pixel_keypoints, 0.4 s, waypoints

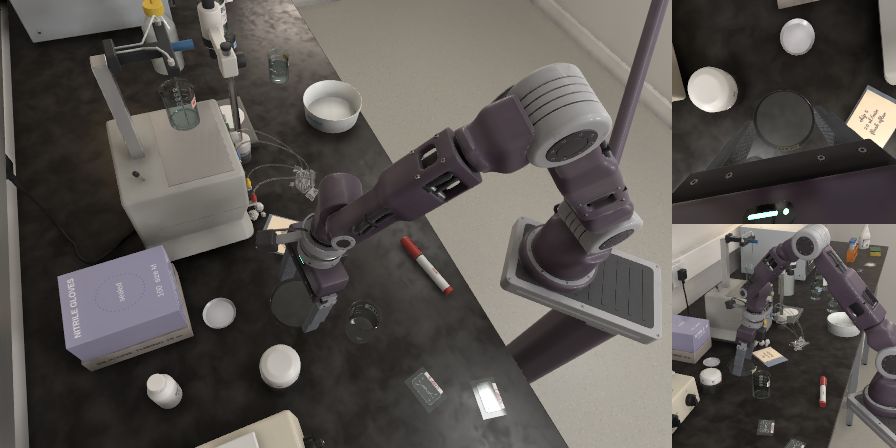R -62 124 736, -27 60 75, -43 -77 46, 89. Camera 738, 8 -55 -83

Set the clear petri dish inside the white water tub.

R485469404474584415459499424
